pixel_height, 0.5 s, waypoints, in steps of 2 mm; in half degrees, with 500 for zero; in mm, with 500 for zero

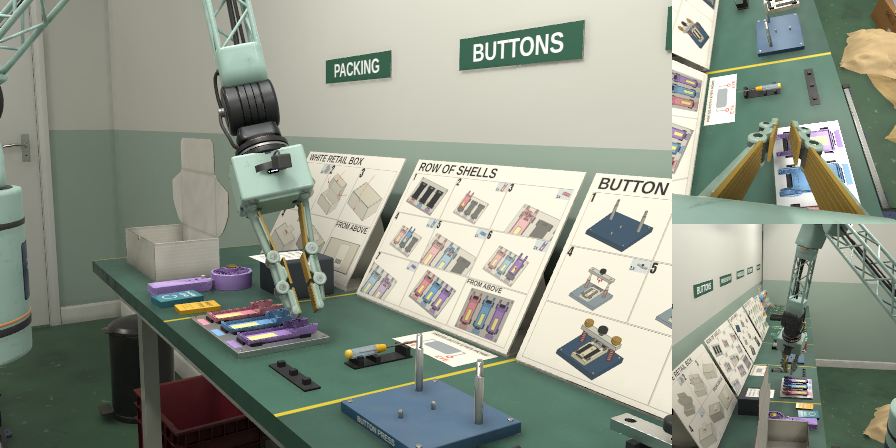R -50 271 1042, 28 87 -40, -94 17 -29, 24. Camera 1142, 0 15 99, 100 0 0

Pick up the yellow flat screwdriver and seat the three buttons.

R324296440550541481500
